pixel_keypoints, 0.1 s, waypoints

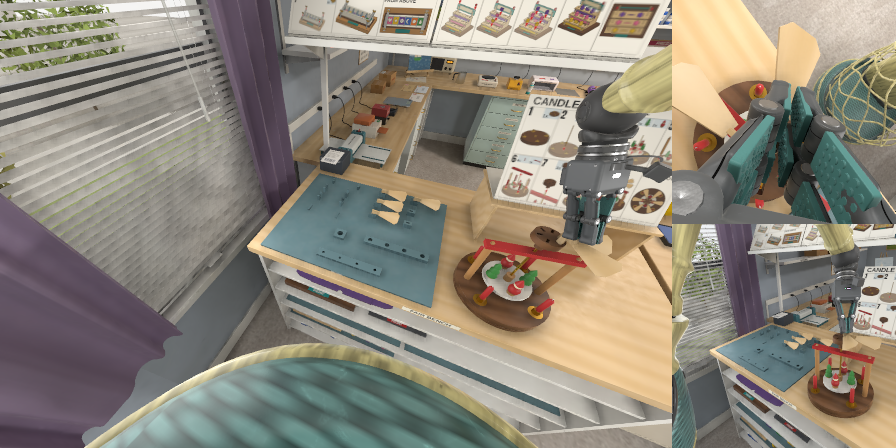R 502 18 480, 9 95 30, -97 16 -20, 4. Camera 660, 0 -69 -72

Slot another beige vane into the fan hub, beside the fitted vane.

R754428514744515510737516513
